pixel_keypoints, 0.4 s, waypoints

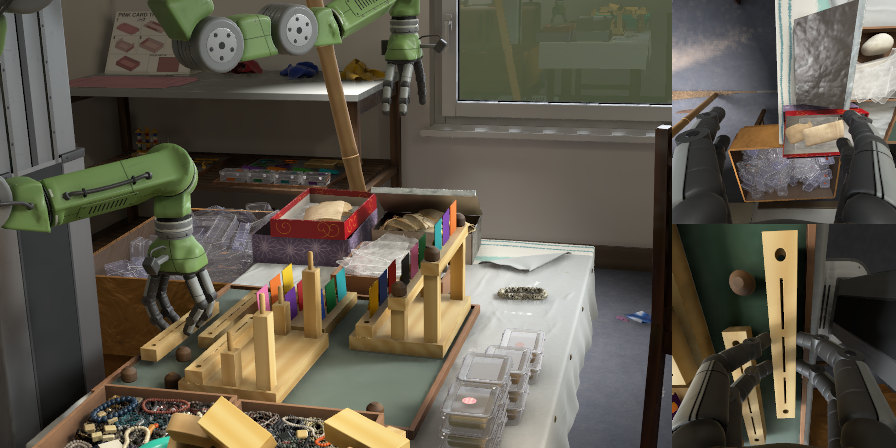R -253 161 1614, 3 96 27, -95 -6 32, 24, tips 18 -20 147, 18 20 147, -18 20 147, -18 -20 147. L 147 -256 2099, 3 96 27, -35 26 -90, 126, tips 18 74 147, 18 -74 147, -18 -74 147, -18 74 147. Base. Camera 621, -3 -96 -27

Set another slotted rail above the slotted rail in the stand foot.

R365501459378611461362609458t500514494i500481492m500481493r500518492 L567235500557328500577312500 B500500500
